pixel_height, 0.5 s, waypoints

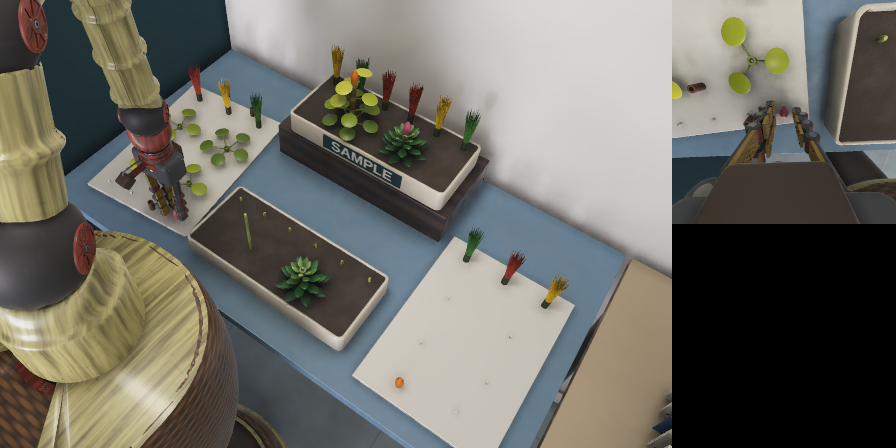R -311 1010 745, 0 100 0, 81 -1 -58, 28. Base. Camera 1053, 3 82 58, 100 -3 0

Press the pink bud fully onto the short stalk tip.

R174208041500500500472 B500500500
